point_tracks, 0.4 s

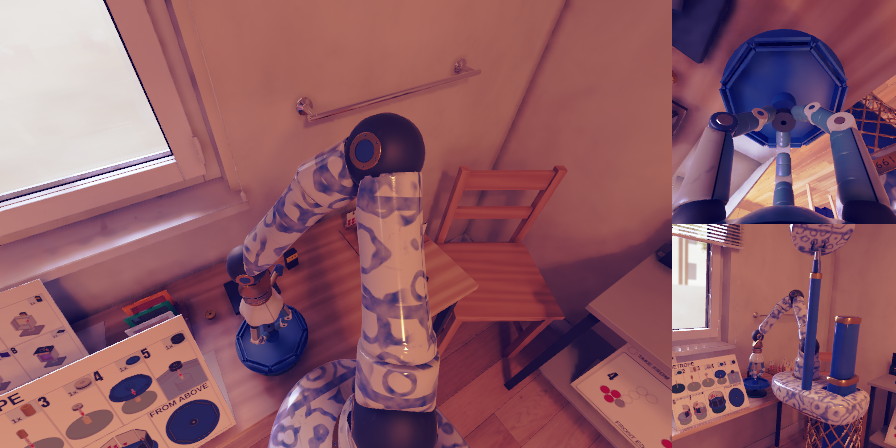R -160 247 741, 0 70 72, 68 53 -51, 20, tips 0 -18 145, 16 9 145, -16 8 145. Base. Head -29 46. Camera 1549, 0 -69 -72
0: (259.3, 300.5, 0.655)
1: (263.4, 320.5, 0.751)
2: (273.0, 332.3, 0.731)
3: (0.000, -0.018, 0.145)
4: (0.016, 0.009, 0.145)
5: (-0.016, 0.008, 0.145)
base: (0.000, 0.000, 0.000)
head: (-0.509, 0.803)

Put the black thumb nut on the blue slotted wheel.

0: (259.9, 302.1, 0.659)
1: (265.5, 323.9, 0.752)
2: (271.6, 331.4, 0.739)
3: (0.000, 0.002, 0.135)
4: (-0.006, -0.007, 0.130)
5: (0.006, -0.005, 0.131)
